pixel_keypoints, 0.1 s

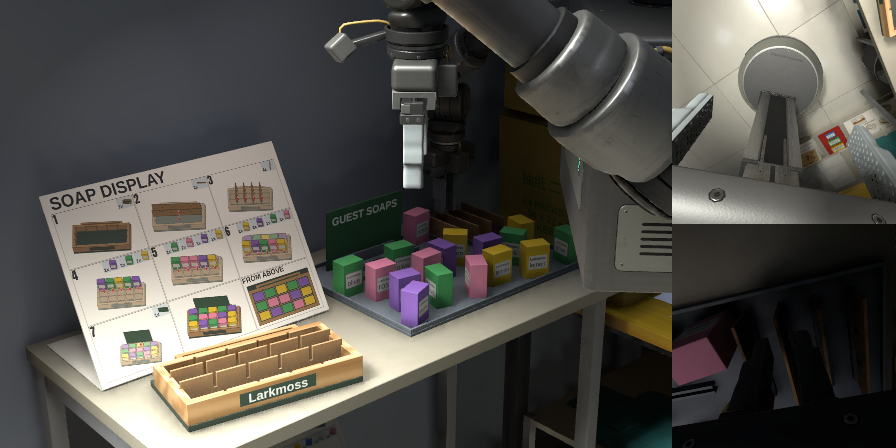R 211 -36 2160, 2 93 37, 77 -25 58, 20. L 90 -72 1261, 2 93 36, 11 -36 93, 110. Base. Camera 821, -2 -93 -36

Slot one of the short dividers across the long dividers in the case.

R608393502599484502614477502 L579247500 B500500500
